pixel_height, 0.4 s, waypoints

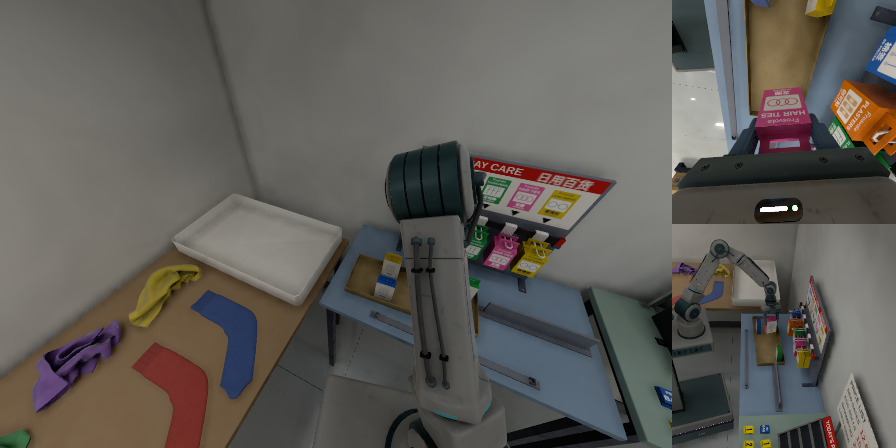R 357 585 470, 23 97 -4, 16 0 99, 65. Base. Camera 817, 0 68 74, 100 0 0

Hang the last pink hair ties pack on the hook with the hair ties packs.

R476263228500437500496
